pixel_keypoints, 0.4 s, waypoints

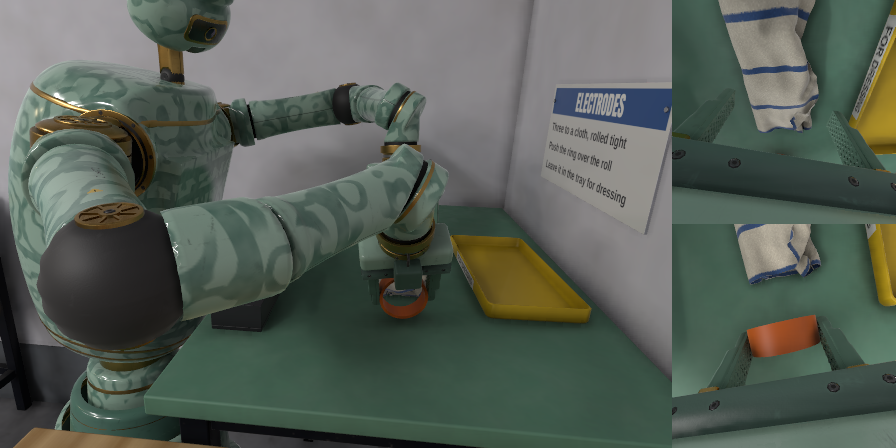R 95 97 627, 10 65 75, 99 -9 -5, 67. L 114 14 782, 3 98 18, 96 3 -28, 100. Base. Camera 1184, 3 -95 -30

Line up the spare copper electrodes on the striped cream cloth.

R569534499529614499601609499 L559416490587518492547513517 B500500500
